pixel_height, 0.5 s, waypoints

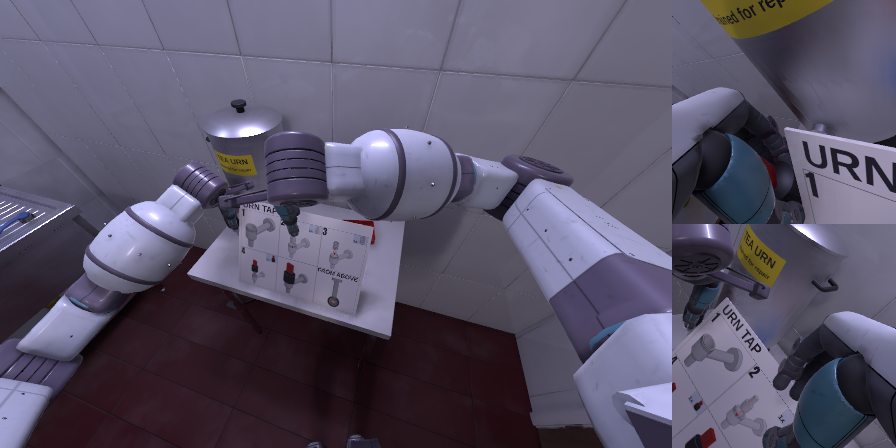R -105 388 372, -3 100 5, -22 -6 97, 41, tips 21 27 153, 33 89 155, 9 88 154. L -347 537 516, -1 100 -1, 52 0 -86, 36, tips 22 -29 153, 34 -85 155, 9 -86 155. Base. Camera 721, 0 74 68, 100 0 0

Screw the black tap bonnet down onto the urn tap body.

R291219333500500500501t500500500m500500501 L231219183500540499481t501480495i499512497m500510497 B500500500
